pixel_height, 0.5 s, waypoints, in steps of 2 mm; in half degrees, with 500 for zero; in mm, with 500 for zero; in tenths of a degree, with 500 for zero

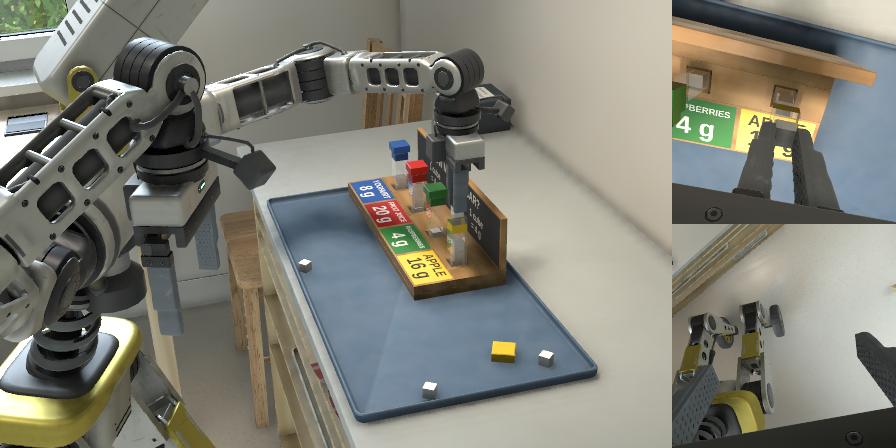R -164 447 777, 0 100 0, -16 0 -99, 110. L 153 635 1331, 0 100 0, 23 0 -97, 15. Base. Camera 1624, -3 45 89, 100 6 0

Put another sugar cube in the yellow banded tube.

L456207489500500500515 B500500500
